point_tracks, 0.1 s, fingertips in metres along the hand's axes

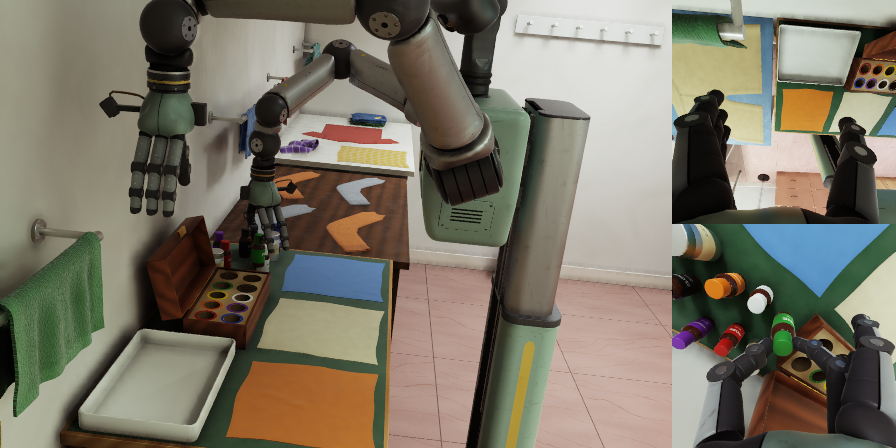R -189 29 1719, -9 94 32, 63 30 -71, 17, tips 0 -19 144, 23 81 144, 0 15 146, -23 86 142. L -246 -51 1031, -8 94 33, 9 -32 94, 126, tips 0 76 145, 23 -74 147, 0 -74 147, -23 -74 147. Base. Camera 733, 8 -94 -33
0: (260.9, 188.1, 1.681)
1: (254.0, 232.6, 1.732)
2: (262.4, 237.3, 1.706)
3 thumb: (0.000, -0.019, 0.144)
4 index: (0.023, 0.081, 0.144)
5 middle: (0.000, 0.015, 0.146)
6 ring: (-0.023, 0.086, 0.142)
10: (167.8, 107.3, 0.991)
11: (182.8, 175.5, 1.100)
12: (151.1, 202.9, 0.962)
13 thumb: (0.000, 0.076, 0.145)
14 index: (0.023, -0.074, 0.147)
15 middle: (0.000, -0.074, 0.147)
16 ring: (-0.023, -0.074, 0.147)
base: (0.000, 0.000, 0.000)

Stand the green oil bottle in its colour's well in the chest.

0: (258.8, 177.6, 1.660)
1: (253.6, 223.8, 1.707)
2: (258.7, 226.5, 1.691)
3 thumb: (0.000, -0.007, 0.140)
4 index: (0.023, 0.080, 0.144)
5 middle: (0.000, -0.002, 0.138)
6 ring: (-0.023, 0.083, 0.143)
10: (167.9, 107.4, 0.991)
11: (182.7, 175.5, 1.100)
12: (151.1, 202.9, 0.962)
base: (0.000, 0.000, -0.001)
